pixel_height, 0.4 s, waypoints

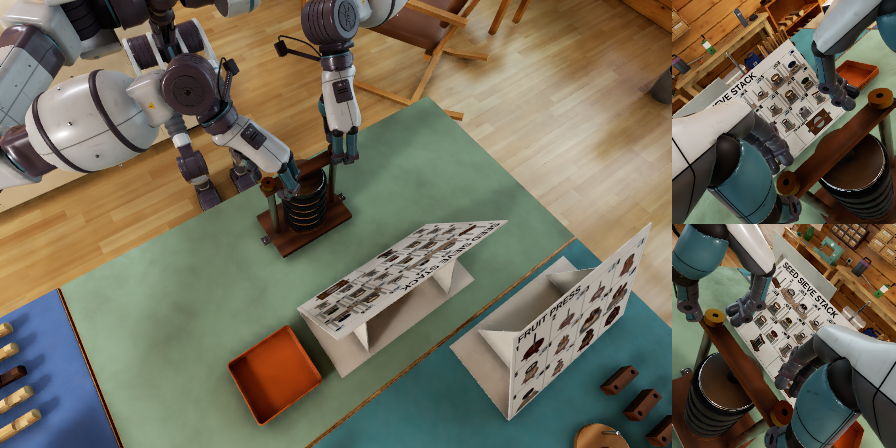R -101 683 452, 0 100 0, 88 0 -47, 48, tips 21 21 153, 34 89 155, 9 89 154. L 33 682 549, 0 100 0, -36 0 93, 38, tips 21 -29 153, 34 -87 155, 9 -87 154. Base. Camera 937, 4 89 46, 100 -5 0

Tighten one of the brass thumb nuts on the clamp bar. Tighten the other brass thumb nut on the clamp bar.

R267180253501452501491t500507500i500499500m500498500 L335145255500500500499t499500500i500500500m500500500 B500500500
